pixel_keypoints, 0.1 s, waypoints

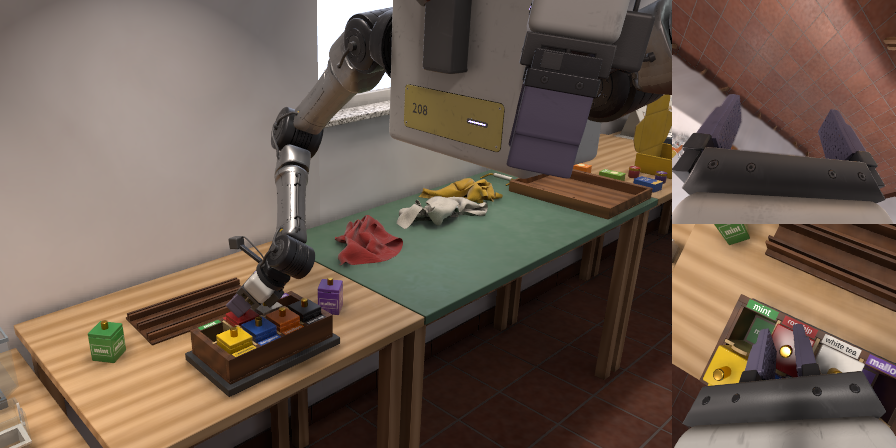R -205 170 1363, -67 60 44, 26 -36 89, 24. L 142 -56 447, -16 95 28, 26 -24 94, 94. Camera 785, 0 -93 -37

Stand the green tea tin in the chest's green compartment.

R438567499399622499407608499 L747123500698366500703395500
